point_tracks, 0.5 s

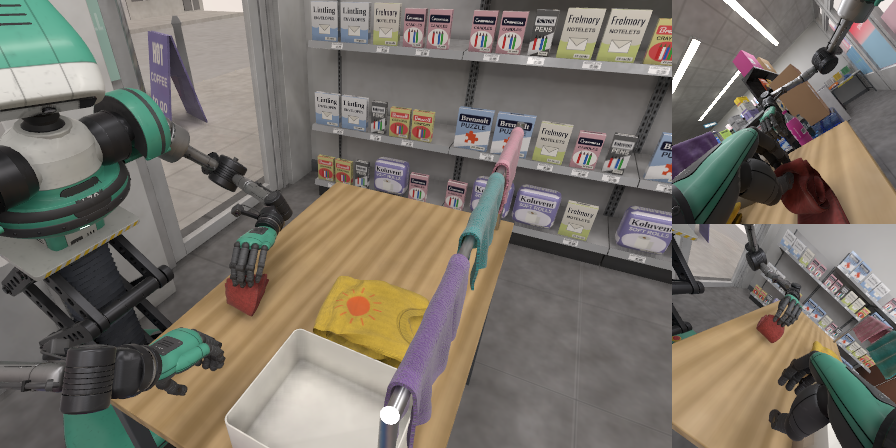R -241 250 665, 9 74 67, 38 -65 66, 35, tips 15 22 124, 21 72 125, 4 72 125, -13 72 121, -27 75 110. L -213 127 895, -16 98 -13, 19 16 97, 4, tips 15 -40 123, 21 -58 125, 4 -59 125, -13 -54 121, -27 -56 109. Base. Camera 666, -2 -84 -55
0: (162.8, 333.5, 0.584)
1: (179.4, 388.5, 0.646)
2: (200.0, 358.8, 0.683)
3: (0.015, 0.022, 0.124)
4: (0.021, 0.072, 0.125)
5: (0.004, 0.072, 0.125)
6: (-0.013, 0.072, 0.121)
7: (-0.027, 0.075, 0.110)
10: (250.2, 227.4, 0.910)
11: (242.1, 280.0, 0.906)
12: (237.6, 279.7, 0.883)
13: (0.015, -0.040, 0.123)
14: (0.021, -0.058, 0.125)
15: (0.004, -0.059, 0.125)
16: (-0.013, -0.054, 0.121)
17: (-0.027, -0.056, 0.109)
base: (0.000, 0.000, 0.000)

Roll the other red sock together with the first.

0: (162.8, 333.5, 0.584)
1: (179.4, 388.4, 0.647)
2: (199.9, 358.8, 0.683)
3: (0.015, 0.021, 0.124)
5: (0.004, 0.071, 0.125)
7: (-0.027, 0.075, 0.109)
10: (251.6, 225.3, 0.940)
11: (244.0, 276.6, 0.924)
12: (240.8, 275.6, 0.904)
13: (0.016, -0.045, 0.121)
14: (0.021, -0.053, 0.124)
15: (0.004, -0.056, 0.124)
